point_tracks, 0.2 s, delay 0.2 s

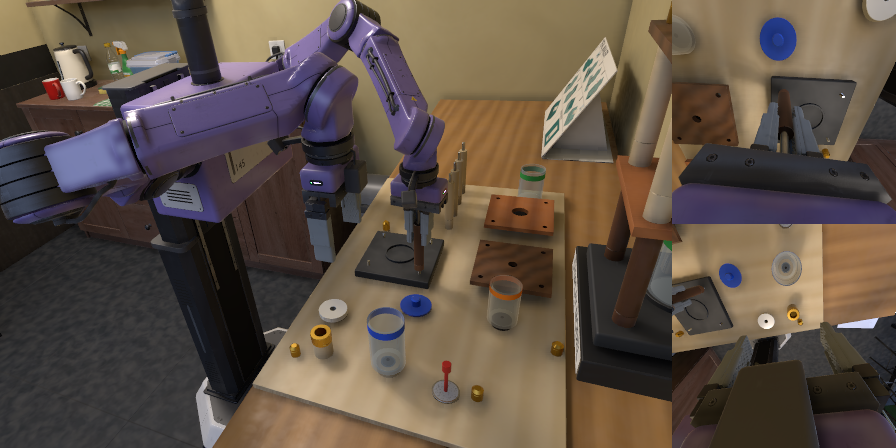R 5 13 667, 11 84 53, -39 53 -76, 94. L 163 23 880, 10 84 53, -86 -19 47, 19. Base. Camera 627, -10 -84 -53
0: (329.1, 157.2, 0.603)
1: (352.0, 212.1, 0.710)
2: (322.6, 253.8, 0.624)
10: (417.9, 180.2, 0.816)
11: (408.7, 232.8, 0.889)
12: (427.6, 236.9, 0.871)
base: (0.000, 0.000, 0.000)

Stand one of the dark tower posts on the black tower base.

0: (329.1, 157.1, 0.604)
1: (352.0, 212.0, 0.710)
2: (322.6, 253.6, 0.624)
10: (417.5, 184.7, 0.821)
11: (413.0, 237.7, 0.890)
12: (422.6, 239.8, 0.880)
